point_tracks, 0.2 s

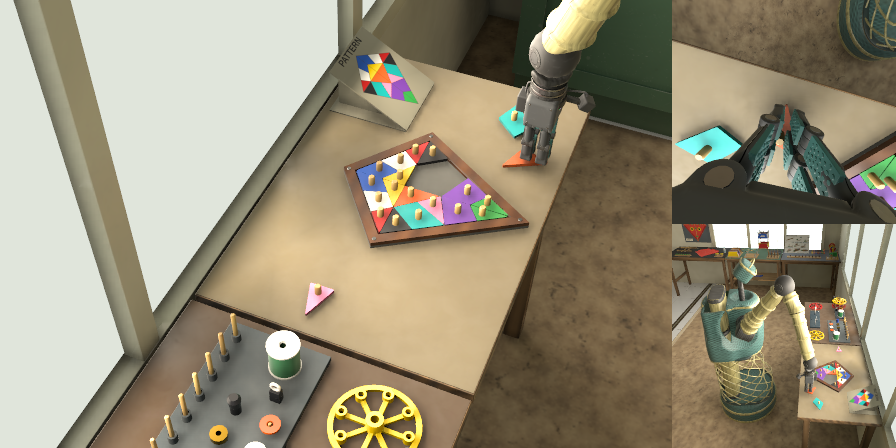R 378 -139 1806, 1 67 74, -42 68 -60, 11. Base. Camera 1281, -2 -67 -74
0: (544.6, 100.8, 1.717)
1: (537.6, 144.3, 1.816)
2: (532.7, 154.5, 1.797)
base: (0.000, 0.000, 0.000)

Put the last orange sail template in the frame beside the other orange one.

0: (545.5, 93.3, 1.705)
1: (538.0, 138.1, 1.802)
2: (533.9, 147.2, 1.786)
